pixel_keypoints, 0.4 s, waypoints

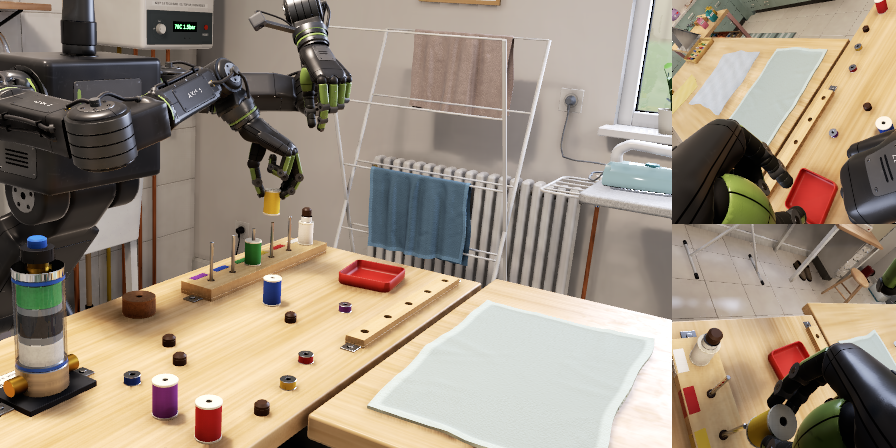R -116 -62 1426, -6 97 25, 99 2 16, 22, tips 15 26 124, 24 62 126, 6 65 125, -10 42 56, -22 42 51. L -35 -185 1404, -7 96 26, -50 -26 83, 8, tips 15 -30 125, 16 -64 126, 6 -43 74, -10 -40 66, -21 -39 59. Base. Camera 476, 6 -96 -26

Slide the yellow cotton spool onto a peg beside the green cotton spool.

R440359506430454507445455506t502518495i498490496m500493497r500500500l501499501 L484246499475345501485348498t500500500i500500500m500500500r500500500l500500499 B500499500
